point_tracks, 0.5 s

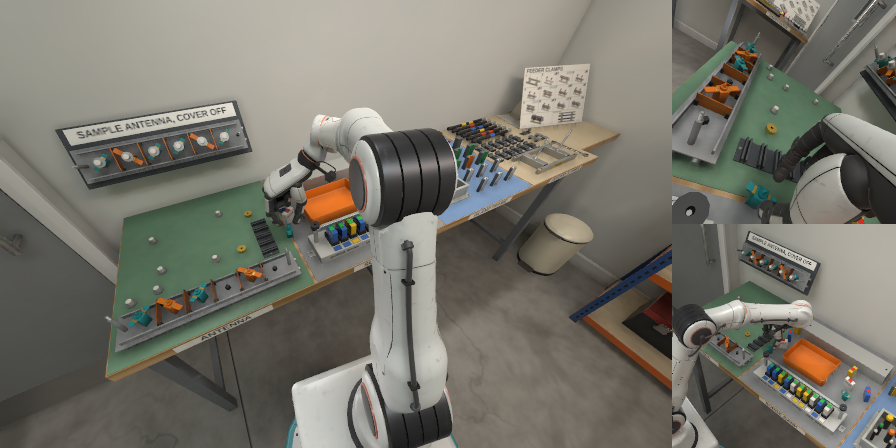R -155 -18 785, -3 71 70, -97 13 -18, 12, tips 30 41 177, 30 92 178, 8 57 91, -14 54 84, -30 53 77. Base. Camera 611, 0 -70 -71
0: (281.6, 186.5, 0.701)
1: (291.2, 216.7, 0.788)
2: (281.1, 218.0, 0.782)
3: (0.030, 0.041, 0.177)
4: (0.030, 0.092, 0.178)
5: (0.008, 0.057, 0.091)
6: (-0.014, 0.054, 0.084)
7: (-0.030, 0.053, 0.077)
base: (0.000, 0.000, 0.000)

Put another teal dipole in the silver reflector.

0: (283.7, 195.9, 0.715)
1: (292.7, 224.5, 0.802)
2: (282.6, 225.7, 0.796)
6: (-0.014, 0.054, 0.083)
7: (-0.029, 0.054, 0.078)
